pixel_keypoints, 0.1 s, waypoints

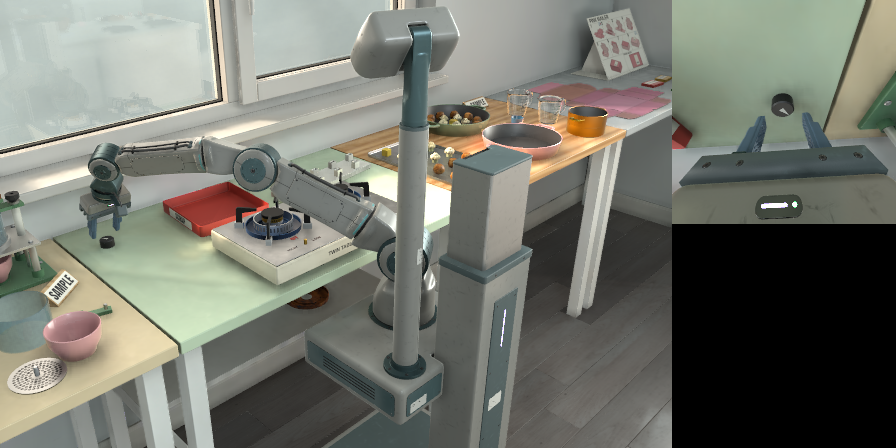R -582 13 1680, -26 69 67, -73 32 -61, 52. Base. Camera 795, -1 -90 -44

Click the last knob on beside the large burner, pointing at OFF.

R274470507285513507259527507 B500500500
